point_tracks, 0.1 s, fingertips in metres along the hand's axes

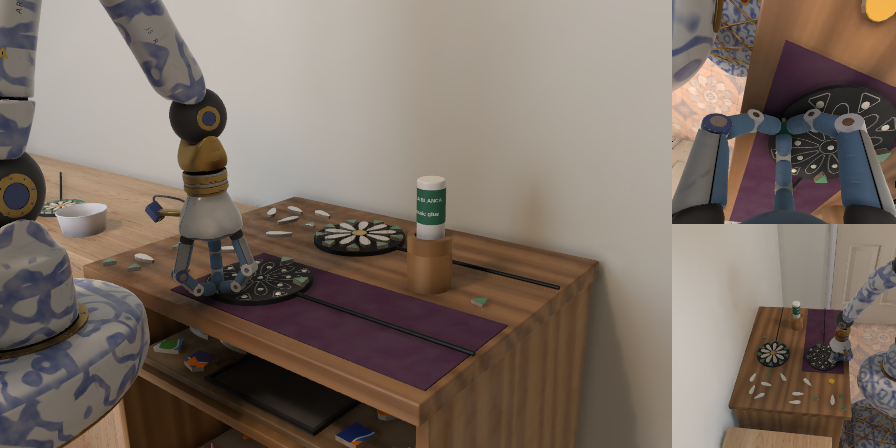R -167 97 955, 5 95 31, 77 -24 59, 9, tips 0 -13 131, 11 6 132, -11 6 132. Base. Camera 391, -3 -95 -31
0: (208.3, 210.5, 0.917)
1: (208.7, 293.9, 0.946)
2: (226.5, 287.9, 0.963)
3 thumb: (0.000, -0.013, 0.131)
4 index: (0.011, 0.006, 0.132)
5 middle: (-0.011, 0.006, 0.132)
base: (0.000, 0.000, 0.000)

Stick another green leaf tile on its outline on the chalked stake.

0: (208.4, 210.6, 0.917)
1: (208.0, 294.2, 0.945)
2: (227.3, 287.7, 0.964)
3 thumb: (0.000, -0.014, 0.131)
4 index: (0.012, 0.007, 0.132)
5 middle: (-0.012, 0.007, 0.132)
